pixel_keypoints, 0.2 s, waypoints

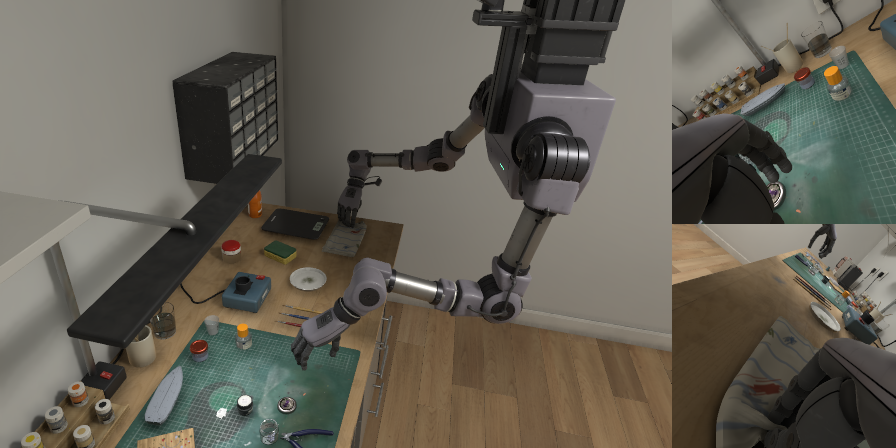R 59 0 1850, -9 89 46, -28 42 -86, 2, tips 15 33 125, 21 49 125, 5 49 126, -11 47 122, -29 49 109. L -43 304 1164, -4 86 51, 99 -4 14, 55, tips 15 -11 124, 24 -82 125, 5 -82 126, -14 -82 122, -36 -83 109. Base. Camera 960, 4 -86 -51

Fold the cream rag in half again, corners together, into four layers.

R518453497515497494515498499t502515496i499494498m500498498r500500500l500500500 L482633500t500499500i500501500m500500500r500501500l500500500 B500500500
